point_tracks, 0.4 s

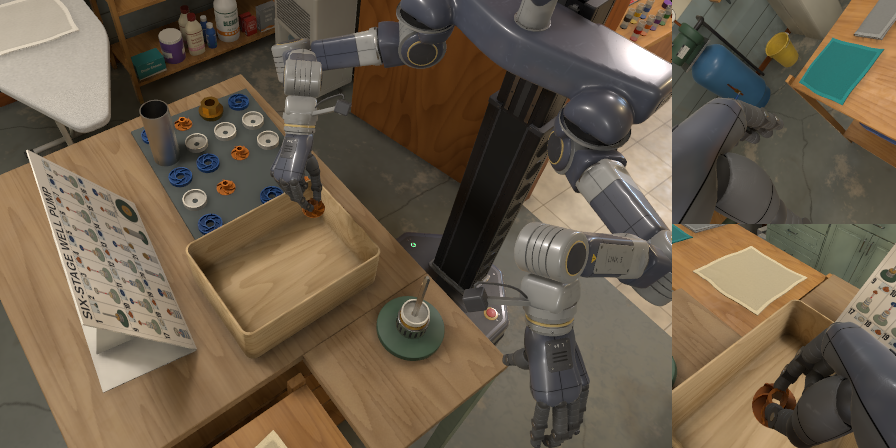R -47 -45 1142, 32 72 62, -54 67 -50, 4, tips 15 32 124, 16 59 125, 7 44 64, -10 41 57, -22 40 52. L 267 247 817, -4 58 82, -21 -80 56, 96, tips 15 12 123, 21 -106 124, 4 -106 125, -13 -107 122, -28 -104 102. Base. Camera 1126, 5 -58 -81
0: (289.1, 152.1, 1.068)
1: (314.7, 196.3, 1.148)
2: (307.8, 204.3, 1.136)
3: (0.015, 0.032, 0.124)
4: (0.016, 0.059, 0.125)
5: (0.007, 0.044, 0.064)
6: (-0.010, 0.041, 0.057)
7: (-0.022, 0.040, 0.052)
10: (552.8, 365.6, 0.720)
11: (507.9, 359.1, 0.850)
12: (539.9, 438.8, 0.785)
13: (0.015, 0.012, 0.123)
14: (0.021, -0.106, 0.124)
15: (0.004, -0.106, 0.125)
16: (-0.013, -0.107, 0.122)
17: (-0.028, -0.104, 0.102)
base: (0.000, 0.000, 0.000)

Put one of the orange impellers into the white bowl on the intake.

0: (339.9, 176.7, 1.012)
1: (363.0, 221.5, 1.092)
2: (357.9, 228.9, 1.082)
3: (0.016, 0.043, 0.121)
4: (0.018, 0.049, 0.122)
5: (0.007, 0.045, 0.062)
6: (-0.010, 0.043, 0.056)
7: (-0.022, 0.042, 0.050)
10: (553.0, 365.8, 0.719)
11: (508.0, 359.3, 0.850)
12: (540.0, 439.0, 0.785)
